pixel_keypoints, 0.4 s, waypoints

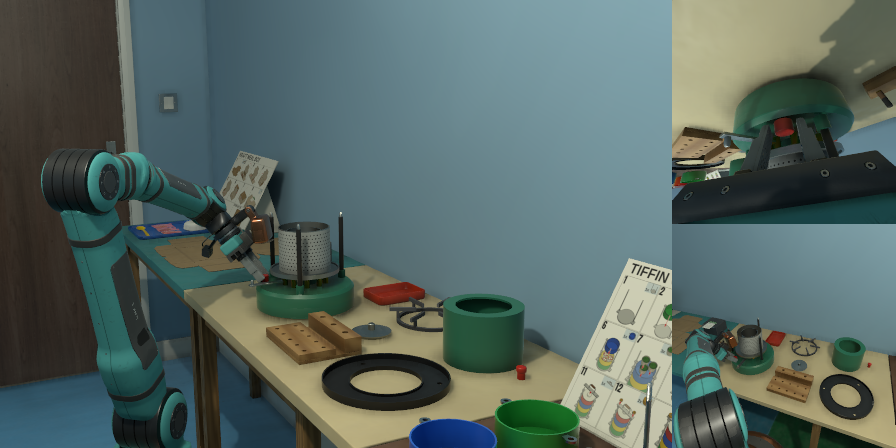R -192 130 2054, 62 78 8, 13 -20 97, 35. Camera 614, -2 -98 -20

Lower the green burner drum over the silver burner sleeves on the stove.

R395513499422572497427563501
